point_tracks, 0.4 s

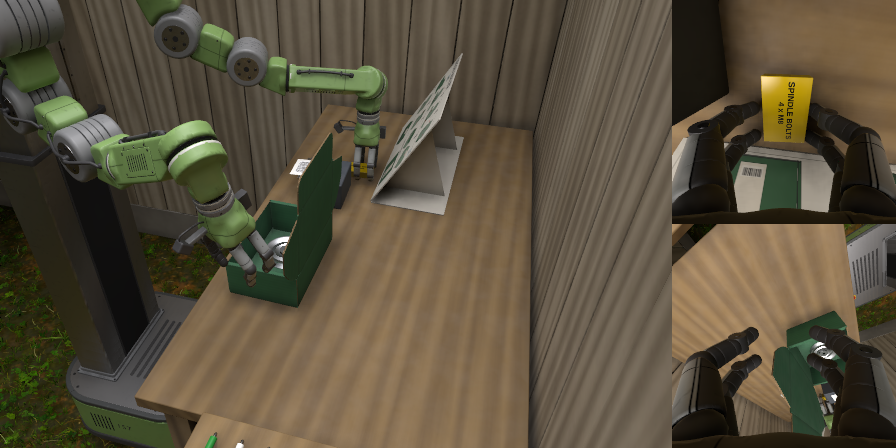R -158 67 966, 16 66 74, -74 -42 53, 56, tips 18 -36 146, 18 36 146, -18 36 147, -18 -36 146. L 84 -153 1572, -1 81 59, 18 -58 79, 53, tips 18 34 147, 18 -35 147, -18 -36 147, -18 33 146. Base. Camera 1640, 0 -79 -61
0: (221.5, 215.7, 0.878)
1: (257.7, 272.4, 0.946)
2: (229.0, 252.4, 0.986)
3: (0.018, -0.036, 0.146)
4: (0.018, 0.036, 0.146)
5: (-0.018, 0.036, 0.147)
6: (-0.018, -0.036, 0.146)
10: (366.6, 129.5, 1.501)
11: (366.6, 161.8, 1.601)
12: (363.1, 175.0, 1.543)
13: (0.018, 0.034, 0.147)
14: (0.018, -0.035, 0.147)
15: (-0.018, -0.036, 0.147)
16: (-0.018, 0.033, 0.146)
base: (0.000, 0.000, 0.000)

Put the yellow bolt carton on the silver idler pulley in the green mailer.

0: (221.8, 215.3, 0.878)
1: (258.1, 272.1, 0.946)
2: (229.2, 252.0, 0.987)
5: (-0.018, 0.036, 0.146)
10: (366.4, 130.4, 1.503)
11: (365.6, 164.9, 1.593)
12: (363.2, 173.6, 1.554)
13: (0.018, 0.021, 0.145)
14: (0.018, -0.018, 0.144)
15: (-0.018, -0.016, 0.144)
16: (-0.018, 0.019, 0.144)
